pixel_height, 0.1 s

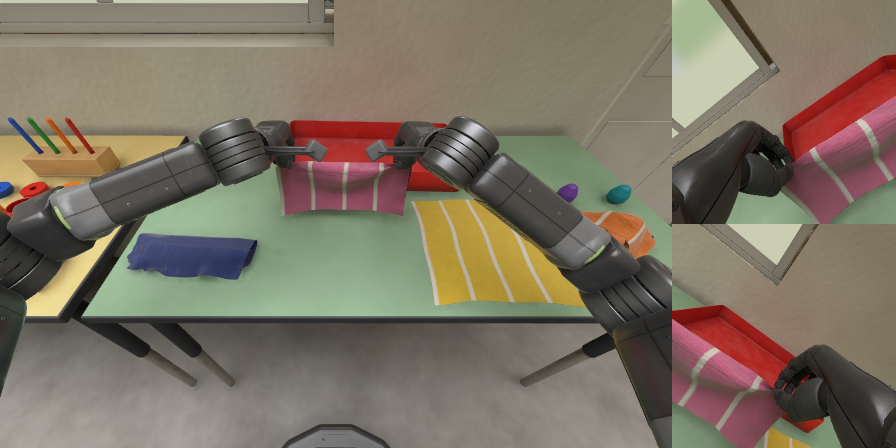R 134 336 479, -5 91 40, 0 -40 92, 0, tips 17 44 122, 21 57 124, 4 56 124, -12 54 122, -27 55 109. L -101 336 483, 6 91 40, -2 40 -91, 0, tips 16 -44 122, 22 -57 125, 4 -54 124, -12 -52 121, -27 -53 109. Base. Head 0 40. Camera 511, 0 74 67, 100 0 0

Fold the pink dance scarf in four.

R399158179502500500501t499505498i500495498m500500500r500500500l500500500 L287158179502500500500t500492497i499508497m500501499r500499500l500500500 B500500500
